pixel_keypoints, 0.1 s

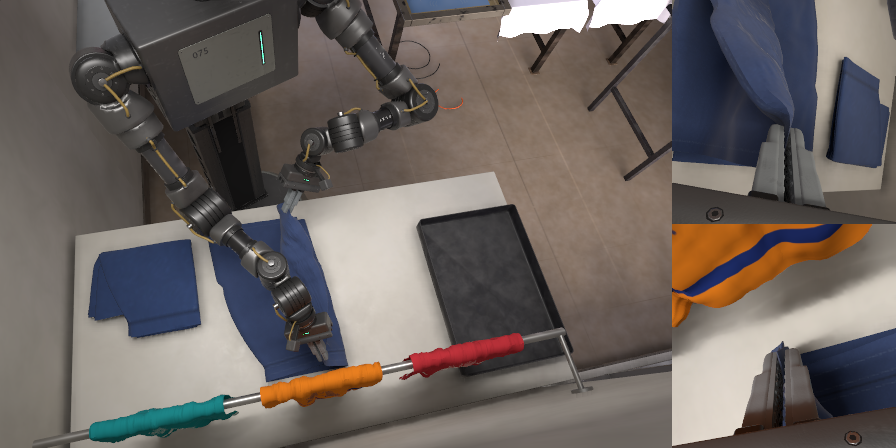R -36 339 1134, 33 81 48, -94 28 18, 4. L -132 -44 1202, -43 80 43, -79 -9 -61, 3. Base. Camera 2089, 7 -40 -91

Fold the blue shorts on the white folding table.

R470644501490691501484693500 L469419501449474503455474499
